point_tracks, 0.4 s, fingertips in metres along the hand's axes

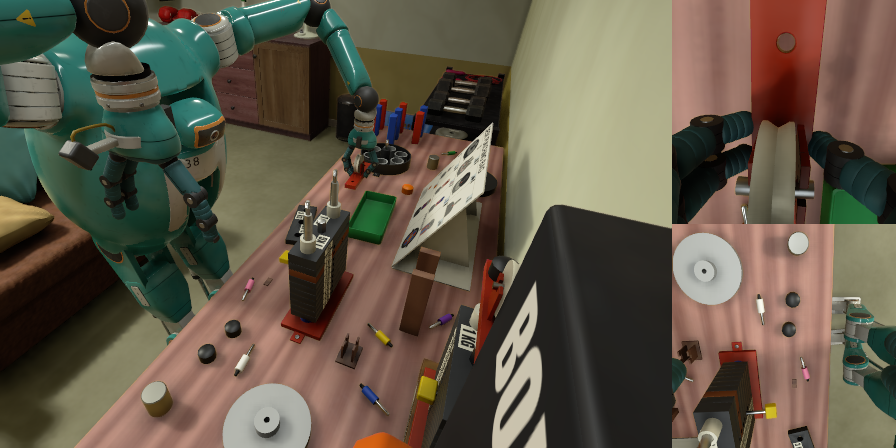R -222 -9 465, -4 81 59, -93 -25 28, 123, tips 0 -70 146, 12 69 147, -12 69 147. L 77 -170 1175, -4 81 59, 93 25 -28, 30, tips 0 22 145, 12 -25 146, -12 -24 147. Base. Camera 623, 4 -80 -60
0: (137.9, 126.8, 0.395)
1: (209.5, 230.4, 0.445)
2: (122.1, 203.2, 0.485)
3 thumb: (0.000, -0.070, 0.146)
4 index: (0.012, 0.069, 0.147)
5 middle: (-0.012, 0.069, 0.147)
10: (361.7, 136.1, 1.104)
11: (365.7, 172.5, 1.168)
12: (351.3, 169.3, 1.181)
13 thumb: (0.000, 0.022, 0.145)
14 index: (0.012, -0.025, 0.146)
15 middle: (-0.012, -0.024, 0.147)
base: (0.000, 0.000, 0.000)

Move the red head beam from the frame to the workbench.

0: (137.4, 126.6, 0.394)
1: (209.2, 230.2, 0.445)
2: (121.8, 203.1, 0.485)
10: (360.3, 149.7, 1.130)
11: (362.4, 184.1, 1.196)
12: (352.4, 181.8, 1.205)
13 thumb: (0.000, -0.004, 0.133)
14 index: (0.012, -0.003, 0.139)
15 middle: (-0.012, -0.003, 0.139)
